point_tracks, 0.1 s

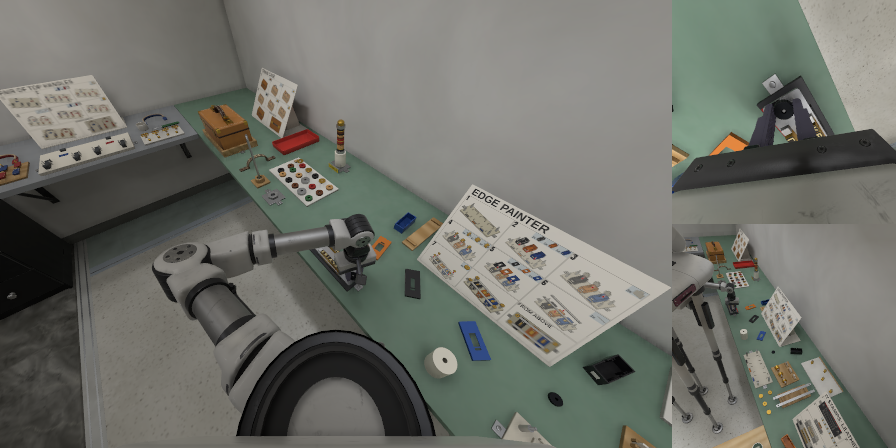R 55 163 714, 1 66 75, -95 25 -21, 25. Base. Head 0 49. Camera 684, 0 -66 -75
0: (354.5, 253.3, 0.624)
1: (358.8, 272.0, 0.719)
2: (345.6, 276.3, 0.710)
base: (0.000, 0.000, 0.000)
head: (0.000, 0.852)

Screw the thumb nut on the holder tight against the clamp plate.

0: (354.8, 253.3, 0.623)
1: (355.7, 274.5, 0.712)
2: (349.4, 273.5, 0.715)
head: (-0.001, 0.851)
